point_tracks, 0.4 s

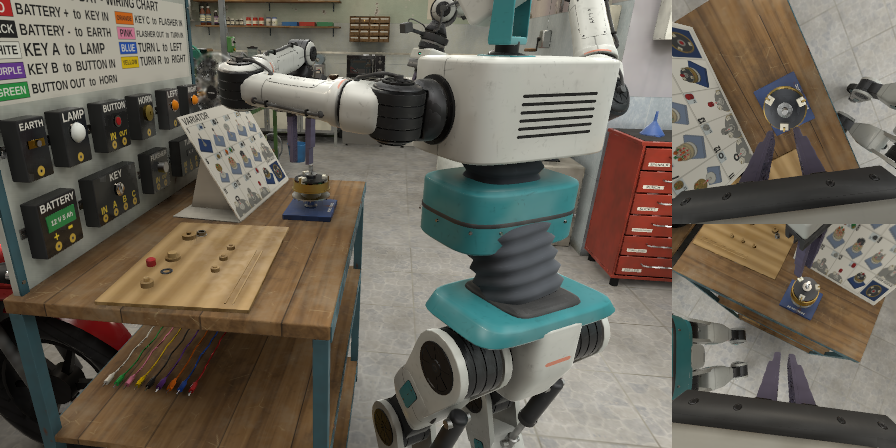R 184 -280 1229, -30 91 29, -19 -36 91, 14. L -90 -171 1241, -2 93 36, 90 17 -39, 35. Base. Camera 1264, 1 -93 -36
0: (422.6, 68.1, 1.194)
1: (408.2, 115.6, 1.213)
2: (403.9, 113.7, 1.244)
10: (300.2, 110.6, 1.197)
11: (309.8, 158.6, 1.230)
12: (291.3, 156.2, 1.252)
base: (0.000, 0.000, 0.000)

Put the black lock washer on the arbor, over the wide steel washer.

0: (422.4, 68.0, 1.193)
1: (408.1, 115.6, 1.213)
2: (403.8, 113.7, 1.244)
10: (275.1, 123.3, 1.131)
11: (286.1, 173.7, 1.163)
12: (267.0, 170.9, 1.185)
